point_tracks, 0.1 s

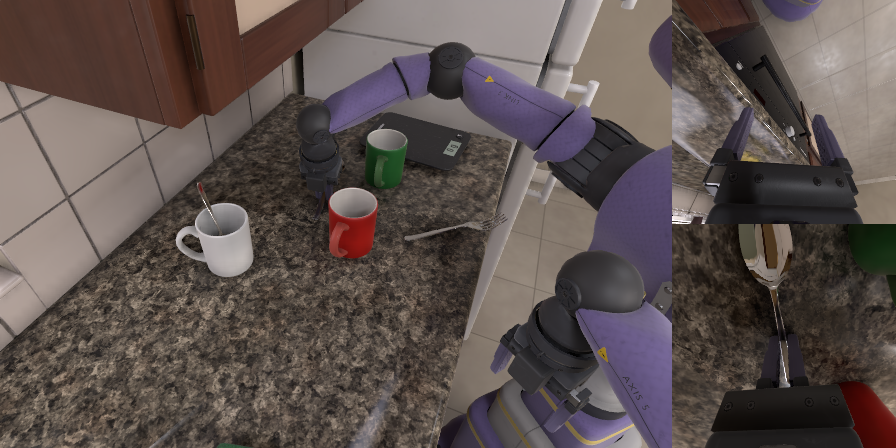R -23 -61 847, 5 56 83, 96 19 -19, 9. L 214 187 487, -5 75 66, 52 58 -62, 68. Camera 548, 1 -73 -68
0: (318.0, 148.5, 0.748)
1: (316.2, 190.4, 0.850)
2: (330.3, 192.9, 0.844)
10: (569.2, 326.8, 0.407)
11: (558.8, 423.7, 0.460)
12: (496.2, 359.0, 0.514)

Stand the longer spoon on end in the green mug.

0: (318.1, 148.2, 0.749)
1: (318.1, 190.5, 0.850)
2: (328.1, 192.3, 0.846)
10: (569.3, 326.7, 0.407)
11: (558.8, 423.6, 0.460)
12: (496.3, 358.9, 0.514)
